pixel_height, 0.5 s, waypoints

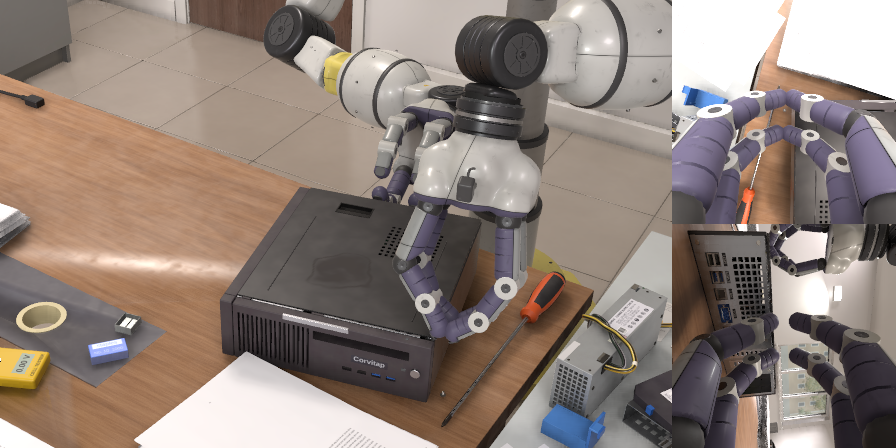R 119 822 1367, -32 -11 -94, 4 -99 11, 13, tips 29 -19 234, 29 20 234, -29 20 234, -29 -20 235. L 166 809 1016, -13 92 -38, -95 0 32, 0, tips 29 12 231, 29 -7 231, -29 -11 231, -29 8 231. Camera 930, 1 55 84, 100 -2 0

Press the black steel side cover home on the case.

R400183109500500500499t500500499i500500500m500501500r500499500 L453319121500500500505t500505501i500495502m500495501r500506502
